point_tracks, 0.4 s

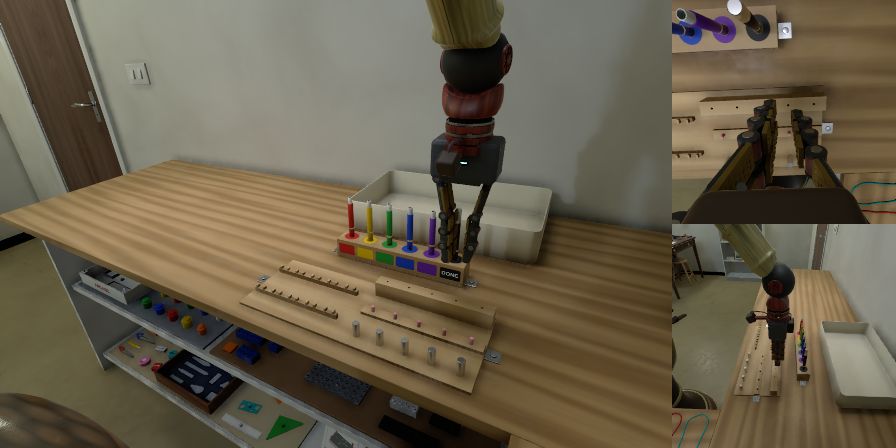R 197 39 600, 7 89 45, 85 18 -50, 16. Base. Camera 436, -7 -90 -44
0: (463.9, 176.3, 0.547)
1: (446.4, 244.8, 0.609)
2: (469.1, 249.6, 0.591)
base: (0.000, 0.000, 0.000)

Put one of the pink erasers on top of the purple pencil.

0: (479.8, 232.3, 0.508)
1: (459.7, 299.6, 0.570)
2: (484.4, 306.5, 0.552)
